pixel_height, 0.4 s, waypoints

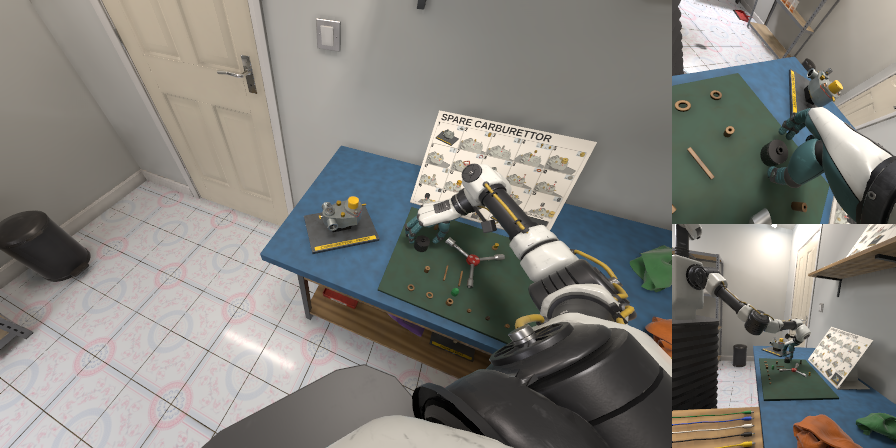R 256 643 493, -5 100 0, -100 -5 8, 54, tips 15 12 125, 24 82 126, 6 81 126, -10 40 66, -21 39 60. Base. Head -26 49. Camera 694, 0 76 65, 100 0 0

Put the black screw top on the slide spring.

R422240039500500500499t500500500i500500500r500500500l500500500 B500500500 E501500
